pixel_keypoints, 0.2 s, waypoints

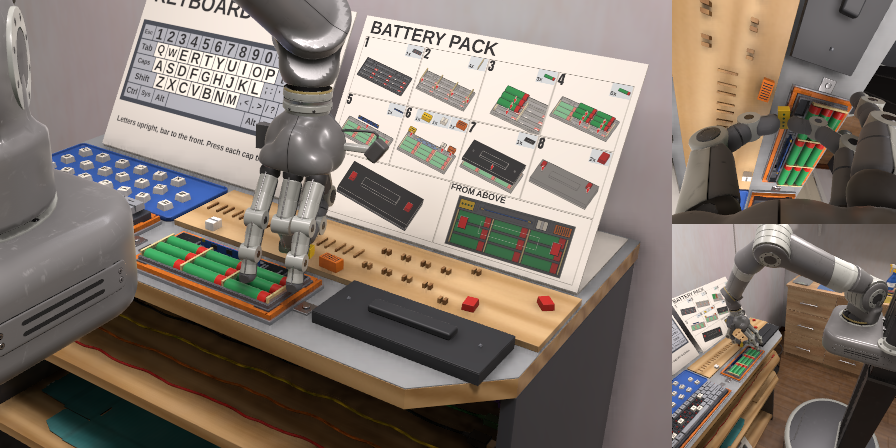R -43 27 1191, -5 94 34, -35 31 -88, 8, tips 0 -17 158, 30 94 176, 0 14 160, -30 94 176. Base. Camera 589, 2 -90 -43

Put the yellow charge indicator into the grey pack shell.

R424383522424513517417519523t500504498i500500500m500494497r500500500 B500500500
